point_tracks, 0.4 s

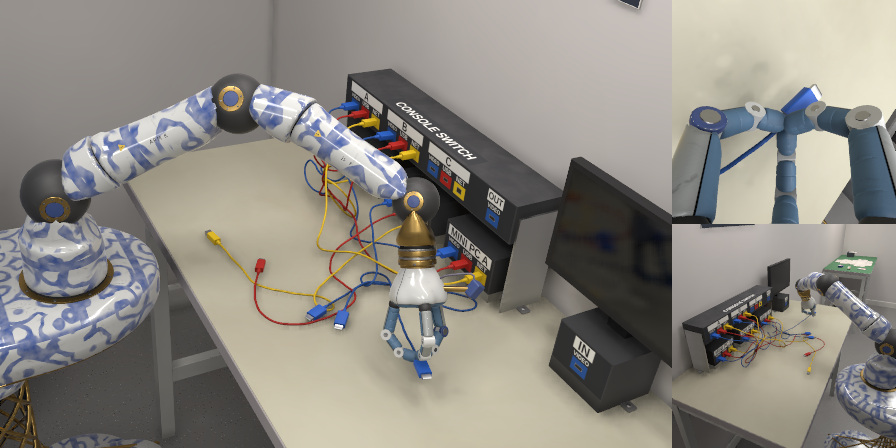R 131 215 1282, 3 100 5, -77 5 -64, 1, tips 0 -7 133, 7 4 129, -7 7 133. Base. Camera 909, 7 -84 -53
0: (416.8, 283.8, 1.277)
1: (423.2, 358.9, 1.289)
2: (413.9, 361.0, 1.276)
3: (0.000, -0.007, 0.133)
4: (0.007, 0.004, 0.129)
5: (-0.007, 0.007, 0.133)
base: (0.000, 0.000, 0.000)

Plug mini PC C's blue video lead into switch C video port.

0: (417.6, 279.3, 1.272)
1: (423.8, 354.7, 1.284)
2: (414.8, 356.6, 1.272)
3: (0.000, 0.000, 0.127)
4: (0.003, 0.001, 0.126)
5: (0.003, -0.001, 0.125)
